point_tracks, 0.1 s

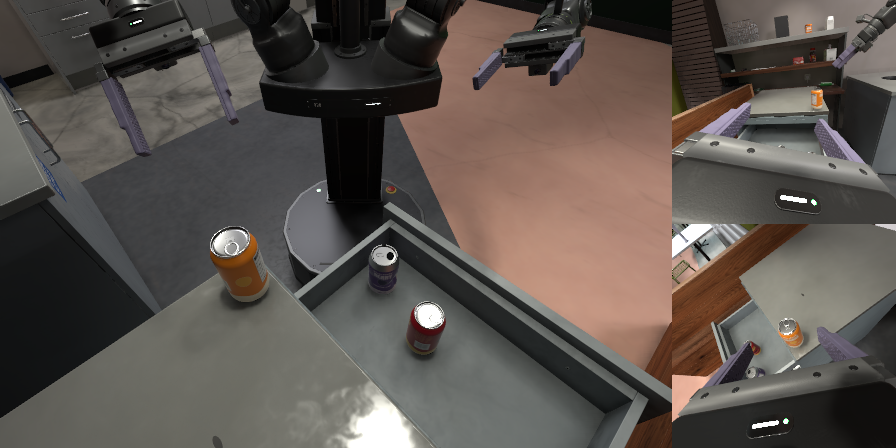R -195 -122 454, 36 93 9, -93 37 -8, 110. L 296 -242 580, -62 65 -44, -70 -21 68, 110. Camera 729, -5 -66 -75
0: (147.3, 38.7, 0.443)
1: (232.7, 111.6, 0.459)
2: (136.7, 146.4, 0.449)
10: (539.8, 45.7, 0.632)
11: (475.5, 79.8, 0.624)
12: (558.3, 73.7, 0.536)

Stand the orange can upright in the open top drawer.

0: (173.8, 58.4, 0.448)
1: (249.8, 137.8, 0.464)
2: (153.2, 163.0, 0.458)
10: (540.0, 45.8, 0.632)
11: (475.6, 79.8, 0.624)
12: (558.4, 73.6, 0.535)
